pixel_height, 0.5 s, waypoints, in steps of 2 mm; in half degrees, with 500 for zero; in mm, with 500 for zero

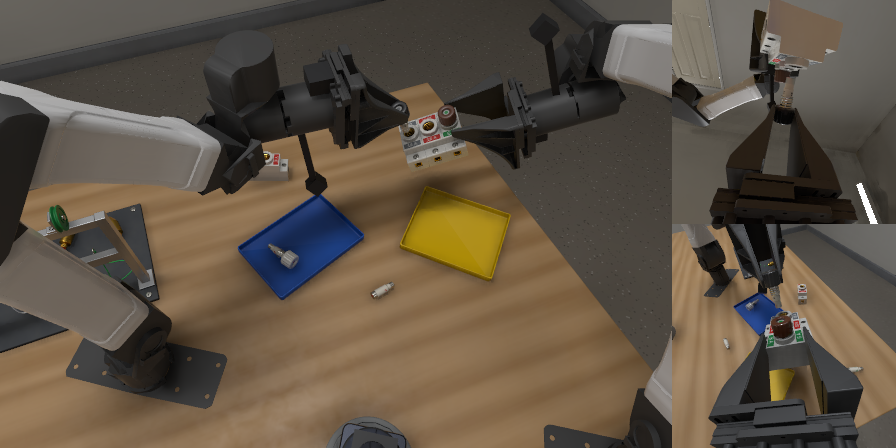R 160 429 466, -93 37 -4, -8 -11 99, 45. L 76 407 449, 96 -3 28, -28 -7 96, 21. Camera 1400, 0 83 56, 100 0 0

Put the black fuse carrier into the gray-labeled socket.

R456116486500500500490 L397115492497501497490
